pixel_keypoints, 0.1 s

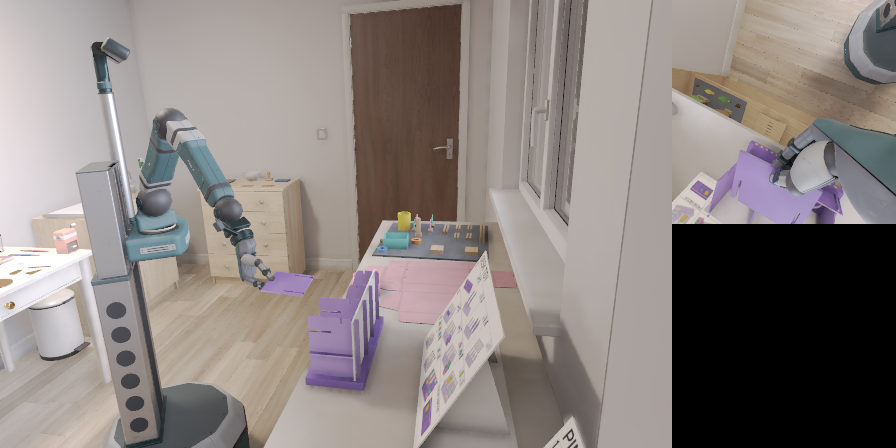R -171 146 1197, 78 36 -51, -23 92 31, 0, tips 16 39 124, 22 53 125, 5 52 126. Base. Camera 669, -5 -96 -28

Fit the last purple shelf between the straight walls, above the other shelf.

R401582486432607482430617482t501518493i499490496m500493497 B500500500
